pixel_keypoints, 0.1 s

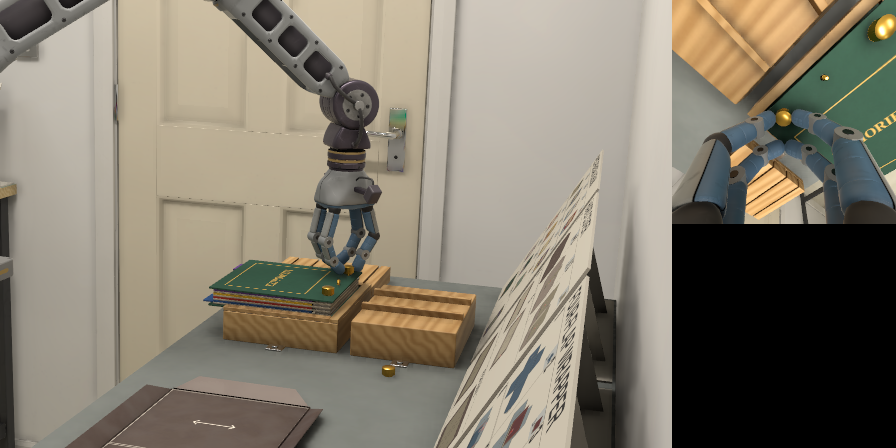R 10 59 1621, -4 98 21, -84 8 -53, 16, tips 18 -16 147, 18 16 147, -18 8 143, -18 -7 144. Camera 1304, 4 -98 -21

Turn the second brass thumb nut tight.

R506442497511550501495557494t500498500i500502500m500502500r500498500
